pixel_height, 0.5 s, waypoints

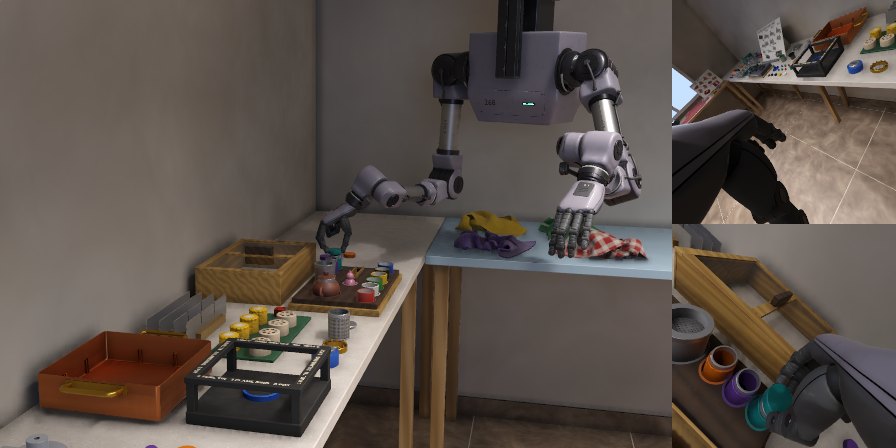R -2 539 2258, 0 100 0, -100 0 6, 30, tips 15 23 124, 22 68 125, 5 68 125, -12 43 55, -28 40 51. L 489 382 1634, 0 100 0, 65 0 76, 96, tips 15 12 123, 26 -105 124, 5 -106 125, -16 -106 122, -40 -102 103. Base. Camera 628, 0 20 98, 100 0 0

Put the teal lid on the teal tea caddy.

R335248086501500512485t504537485i498481493m500481492r500500500l500500500 L568245246 B500500500
